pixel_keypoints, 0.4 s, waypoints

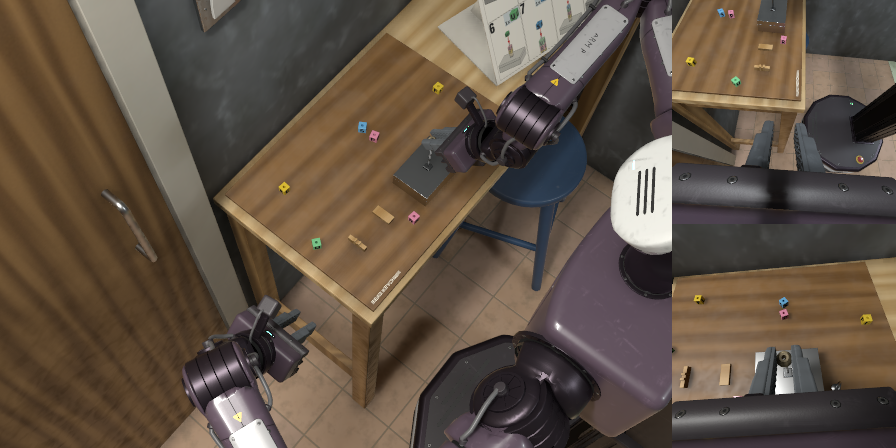R 174 -150 1404, -52 -11 85, 64 -70 30, 15. L -56 156 1240, 47 -20 86, 76 58 -28, 22. Base. Camera 1361, -2 -42 -91

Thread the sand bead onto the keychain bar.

R638395531589400530599383528 L422685500474659500454634500 B500500500
